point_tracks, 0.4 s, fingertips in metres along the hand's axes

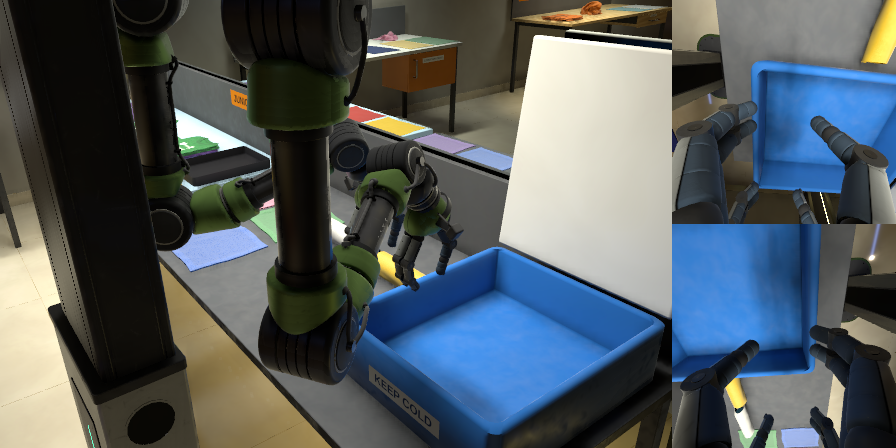R 163 90 1100, 4 91 42, -81 28 -51, 56, tips 0 -37 145, 12 36 146, -12 36 147. L 81 43 1205, 3 90 43, 81 -27 51, 59, tips 0 39 146, 12 -37 146, -12 -38 147. Base. Camera 1644, -4 -91 -42
0: (426.5, 212.1, 1.049)
1: (440.2, 266.2, 1.119)
2: (409.3, 279.5, 1.081)
3 thumb: (0.000, -0.037, 0.145)
4 index: (0.012, 0.036, 0.146)
5 middle: (-0.012, 0.036, 0.147)
10: (375.6, 188.4, 1.154)
11: (391.2, 238.9, 1.225)
12: (360.1, 250.5, 1.185)
13 thumb: (0.000, 0.039, 0.146)
14 index: (0.012, -0.037, 0.146)
15 middle: (-0.012, -0.038, 0.147)
base: (0.000, 0.000, 0.000)

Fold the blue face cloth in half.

0: (424.8, 211.3, 1.052)
1: (438.6, 265.5, 1.121)
2: (407.9, 278.6, 1.083)
10: (374.4, 187.9, 1.156)
11: (390.4, 238.4, 1.228)
12: (358.9, 250.1, 1.186)
14 index: (0.012, -0.037, 0.147)
base: (-0.002, 0.044, 0.000)
